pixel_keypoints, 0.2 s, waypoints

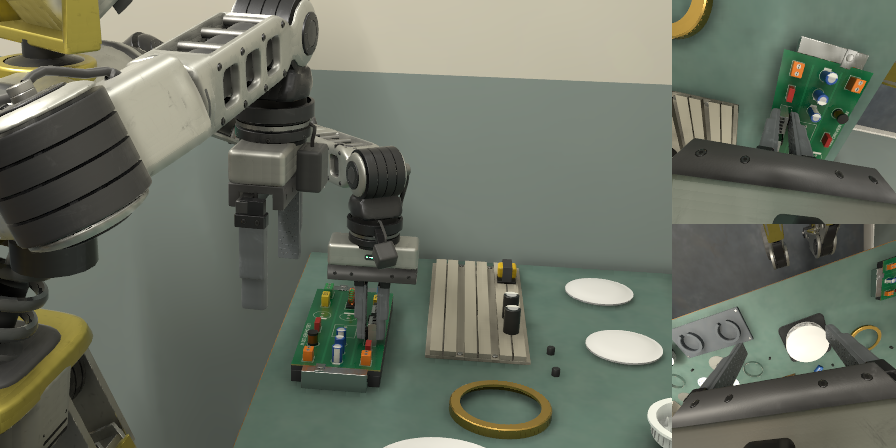R -55 39 914, -2 94 33, 20 -32 93, 110. L 45 134 1335, -2 94 33, -99 -6 10, 13. Base. Camera 1411, 2 -94 -33

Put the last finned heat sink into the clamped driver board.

R437367500 L537523500526653499542654500 B500500500
